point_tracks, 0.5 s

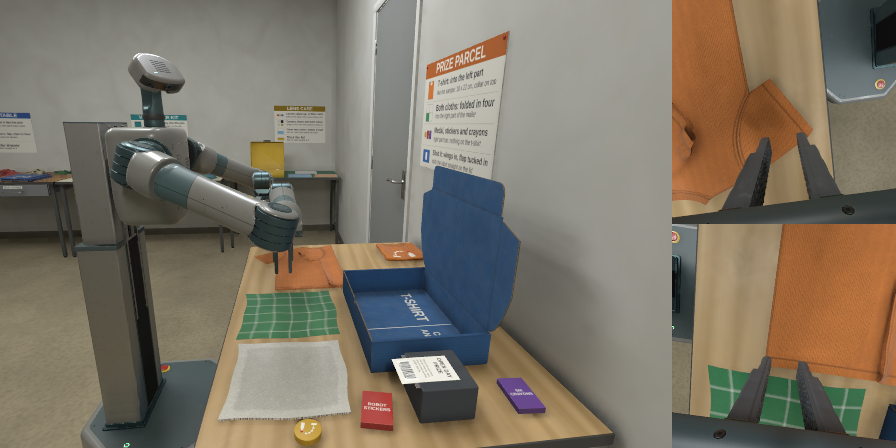R -178 153 1252, -1 97 25, 99 -2 13, 34. L -296 76 1540, -1 96 26, -99 3 -13, 34. Base. Camera 1302, 1 -97 -26
0: (281.6, 234.2, 1.221)
1: (274.3, 268.5, 1.248)
2: (290.5, 267.9, 1.255)
10: (262.7, 213.1, 1.508)
11: (257.4, 241.4, 1.536)
12: (270.6, 240.9, 1.543)
base: (0.000, 0.000, 0.000)

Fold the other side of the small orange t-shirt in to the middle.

0: (280.0, 245.0, 1.229)
1: (272.8, 278.9, 1.256)
2: (288.9, 278.2, 1.263)
10: (259.0, 222.1, 1.514)
11: (253.8, 250.1, 1.542)
12: (267.0, 249.5, 1.549)
